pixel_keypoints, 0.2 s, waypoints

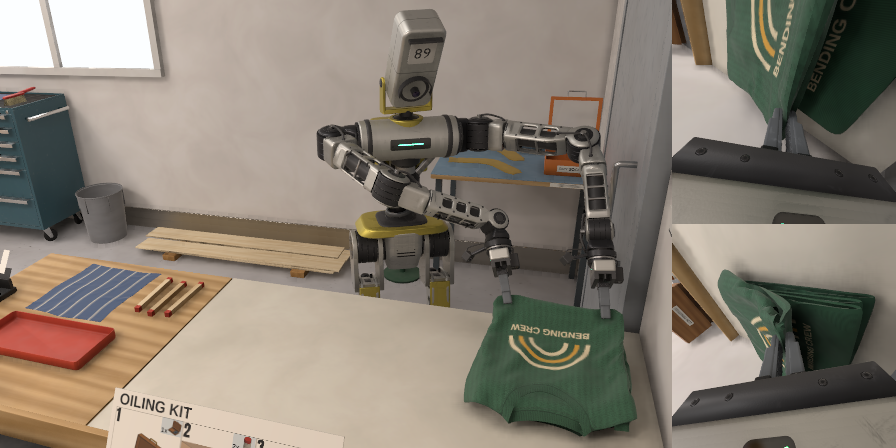R 433 191 1499, 7 94 -34, 30 30 90, 6. L 644 216 1420, -6 95 -30, 30 30 90, 7. Base. Camera 1729, -4 -91 -40

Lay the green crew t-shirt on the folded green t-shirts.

R662544507670611511670613506 L763562507766635507767633511 B500500500
